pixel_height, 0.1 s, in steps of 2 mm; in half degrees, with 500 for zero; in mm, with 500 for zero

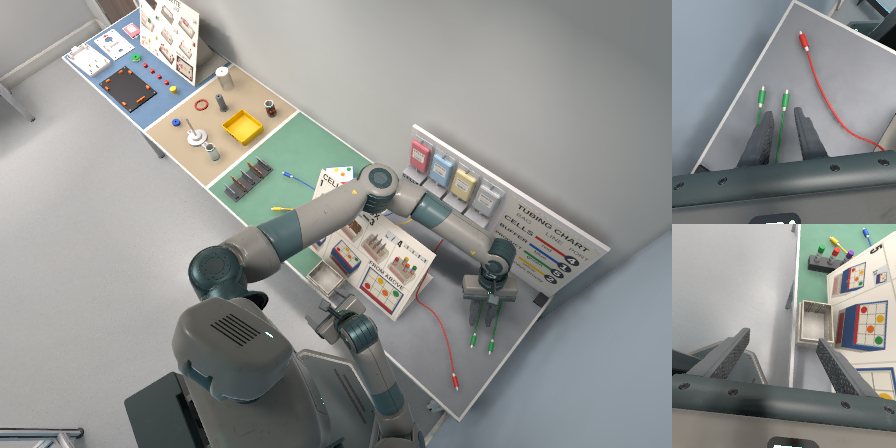R -130 1186 334, -41 77 48, 72 -5 70, 104. L 311 1203 285, -2 93 -37, -100 2 9, 32. Camera 2148, -7 89 45, 100 8 0

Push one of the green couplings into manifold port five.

R323305481 L479327466503527501500
